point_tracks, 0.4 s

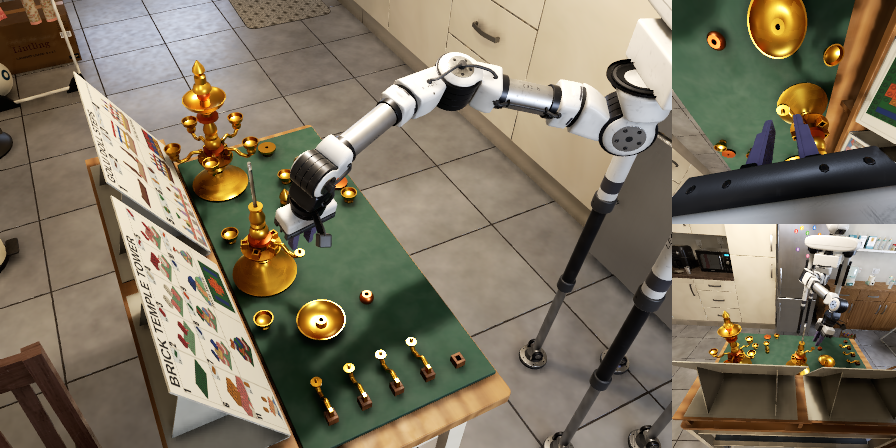R -72 31 1206, -15 53 84, -81 41 -41, 27. Base. Camera 1058, -1 -71 -71
0: (306.3, 205.8, 1.105)
1: (309.3, 233.6, 1.215)
2: (290.1, 243.3, 1.196)
base: (0.000, 0.000, 0.000)

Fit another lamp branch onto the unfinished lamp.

0: (314.0, 214.6, 1.093)
1: (322.1, 242.4, 1.201)
2: (299.9, 247.7, 1.191)
